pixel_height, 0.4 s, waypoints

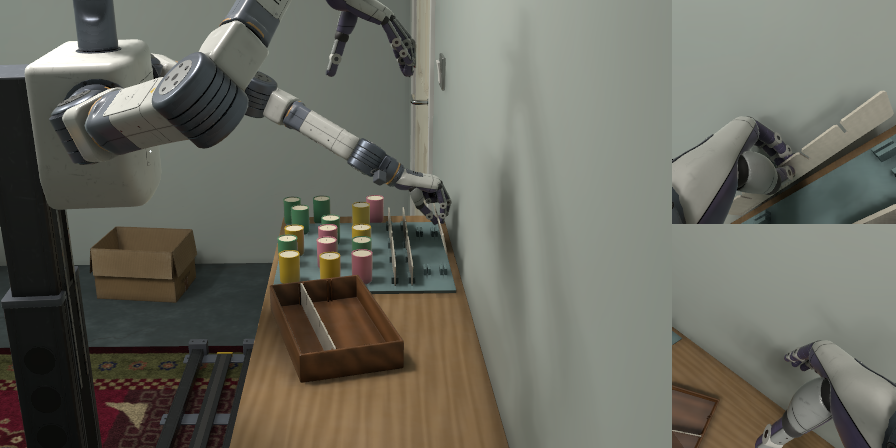R 47 237 1356, 0 100 0, 100 0 6, 96, tips 15 -12 123, 21 106 124, 4 106 125, -13 107 122, -28 104 102. L 224 691 1909, 34 94 0, -94 34 1, 0, tips 15 -42 124, 24 -55 125, 6 -55 125, -10 -40 60, -21 -40 54. Base. Camera 786, -1 34 94, 100 2 0

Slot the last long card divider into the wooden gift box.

R368067549 L436215102500500500501t501488496i499507498m500506497r500499497l500499498 B500500500
